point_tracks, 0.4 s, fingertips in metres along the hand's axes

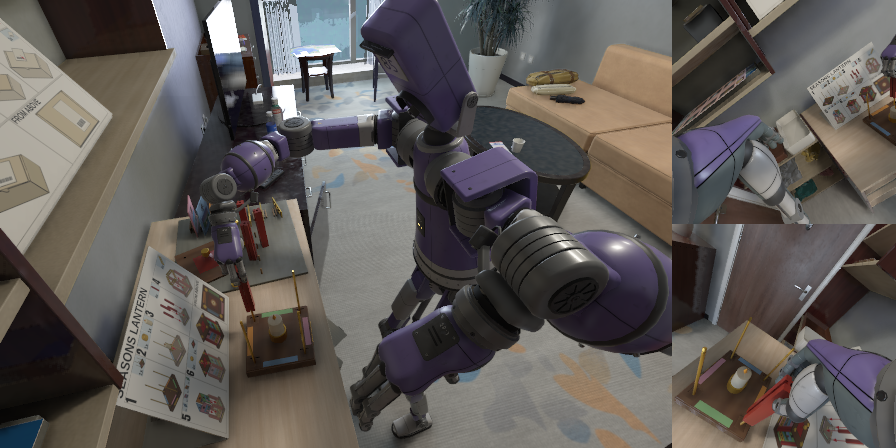R -243 128 917, 5 79 61, 19 59 -78, 18, tips 15 32 124, 24 64 125, 6 64 125, -10 43 56. L 85 197 434, 4 77 63, 97 -17 15, 96, tips 15 12 123, 21 -106 124, 4 -106 125, -13 -107 122. Base. Camera 893, -4 -77 -63
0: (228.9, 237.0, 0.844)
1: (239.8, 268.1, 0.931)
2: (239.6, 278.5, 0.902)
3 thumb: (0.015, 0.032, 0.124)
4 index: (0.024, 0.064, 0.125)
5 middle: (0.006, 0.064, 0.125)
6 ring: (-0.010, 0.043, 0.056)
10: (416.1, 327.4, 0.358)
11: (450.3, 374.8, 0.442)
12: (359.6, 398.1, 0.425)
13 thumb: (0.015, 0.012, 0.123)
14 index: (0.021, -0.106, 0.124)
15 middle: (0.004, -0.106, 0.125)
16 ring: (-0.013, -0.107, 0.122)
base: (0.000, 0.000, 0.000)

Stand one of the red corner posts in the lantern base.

0: (233.8, 253.9, 0.879)
1: (243.9, 284.2, 0.961)
2: (243.8, 290.5, 0.943)
3 thumb: (0.019, 0.064, 0.110)
4 index: (0.021, 0.047, 0.119)
5 middle: (0.006, 0.048, 0.117)
10: (415.5, 327.5, 0.357)
11: (449.8, 374.9, 0.442)
12: (359.0, 398.1, 0.425)
